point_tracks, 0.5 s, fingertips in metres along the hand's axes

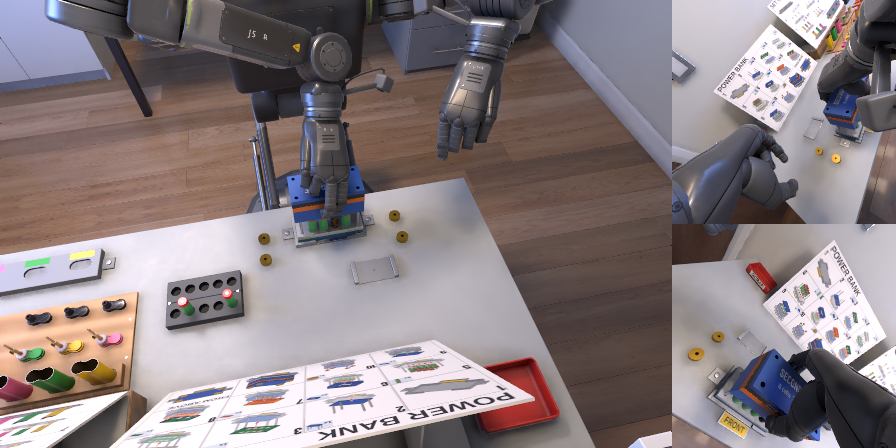R -17 -50 732, -17 60 78, 21 80 -57, 52, tips 15 11 124, 24 78 125, 6 77 125, -10 41 58, -21 40 52. L 179 -127 675, 3 58 82, 38 -76 52, 15, tips 15 -26 124, 15 -68 125, 7 -43 74, -10 -40 66, -21 -39 60. Base. Camera 669, -3 -58 -82
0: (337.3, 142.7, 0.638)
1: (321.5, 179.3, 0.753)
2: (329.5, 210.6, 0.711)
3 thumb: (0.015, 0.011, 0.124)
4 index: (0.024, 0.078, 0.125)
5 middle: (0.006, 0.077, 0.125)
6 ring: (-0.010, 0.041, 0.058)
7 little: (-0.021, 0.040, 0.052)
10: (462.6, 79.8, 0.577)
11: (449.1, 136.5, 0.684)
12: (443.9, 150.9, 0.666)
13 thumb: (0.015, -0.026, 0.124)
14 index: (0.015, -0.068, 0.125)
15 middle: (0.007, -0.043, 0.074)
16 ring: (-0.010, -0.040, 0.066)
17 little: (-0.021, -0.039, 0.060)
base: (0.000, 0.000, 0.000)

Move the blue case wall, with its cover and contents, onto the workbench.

0: (336.4, 125.6, 0.610)
1: (321.0, 169.4, 0.720)
2: (327.5, 194.6, 0.688)
3 thumb: (0.017, 0.041, 0.118)
4 index: (0.022, 0.061, 0.122)
5 middle: (0.005, 0.062, 0.121)
6 ring: (-0.011, 0.044, 0.055)
7 little: (-0.022, 0.042, 0.050)
10: (462.8, 79.8, 0.577)
11: (449.2, 136.6, 0.684)
12: (444.1, 150.9, 0.666)
13 thumb: (0.016, -0.025, 0.124)
14 index: (0.015, -0.067, 0.125)
15 middle: (0.006, -0.043, 0.074)
